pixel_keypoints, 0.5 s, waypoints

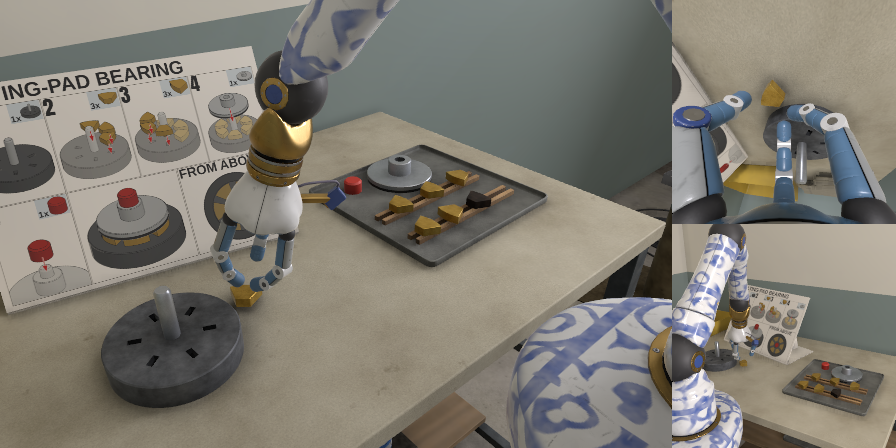R -109 64 693, -25 81 53, -9 53 -85, 34, tips 0 -49 146, 11 6 146, -11 7 147. Base. Camera 479, -3 -85 -53

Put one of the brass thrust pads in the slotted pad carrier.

R419488542412589532404629526t500500500i500500500m500500500
